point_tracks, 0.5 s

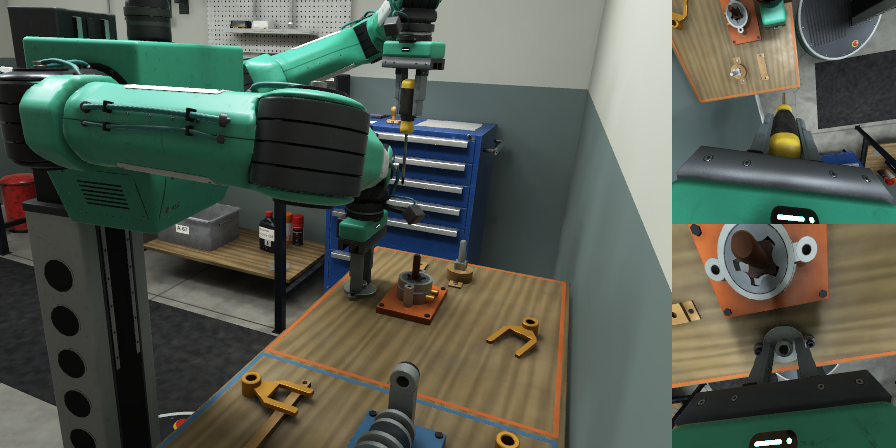R 43 100 891, -4 95 32, -42 27 -87, 30. L 140 -222 971, -3 95 32, -72 -25 65, 29. Base. Camera 398, 4 -95 -32
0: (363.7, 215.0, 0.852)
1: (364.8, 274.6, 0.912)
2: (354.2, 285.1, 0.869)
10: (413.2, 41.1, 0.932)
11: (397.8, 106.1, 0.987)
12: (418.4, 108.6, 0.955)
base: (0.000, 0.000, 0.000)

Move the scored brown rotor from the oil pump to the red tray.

0: (365.0, 205.1, 0.846)
1: (368.3, 266.4, 0.904)
2: (357.7, 276.5, 0.861)
10: (413.2, 40.9, 0.932)
11: (403.8, 106.7, 0.978)
12: (412.3, 107.7, 0.965)
